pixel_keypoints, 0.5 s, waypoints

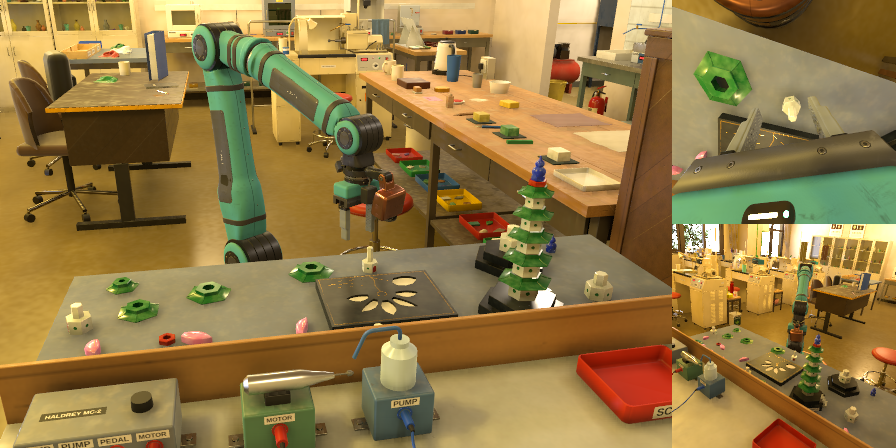R 51 14 1386, 0 93 37, 76 -24 61, 65. Camera 619, 0 -93 -37

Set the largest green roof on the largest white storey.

R474466484460548485489532486
